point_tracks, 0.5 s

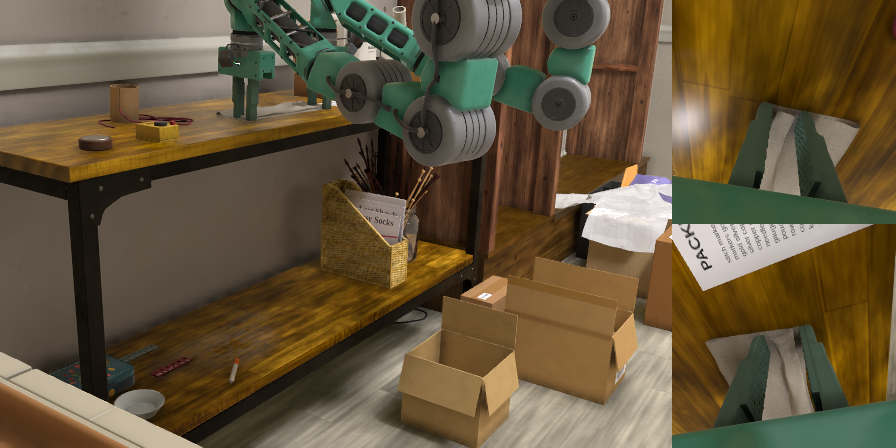R -38 -258 1723, -6 95 31, 80 23 -56, 30. L -182 -207 1543, -6 95 31, -80 -23 55, 23. Base. Camera 1024, 3 -96 -28
0: (320.8, 52.6, 1.686)
1: (309.3, 105.8, 1.737)
2: (327.1, 109.0, 1.709)
10: (245.4, 58.2, 1.507)
11: (236.0, 117.5, 1.555)
12: (251.9, 120.9, 1.531)
base: (0.000, 0.000, 0.000)

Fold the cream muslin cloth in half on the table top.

0: (317.6, 52.9, 1.691)
1: (303.8, 105.6, 1.746)
2: (327.1, 109.5, 1.709)
10: (243.7, 59.5, 1.509)
11: (233.4, 118.5, 1.560)
12: (252.3, 122.3, 1.532)
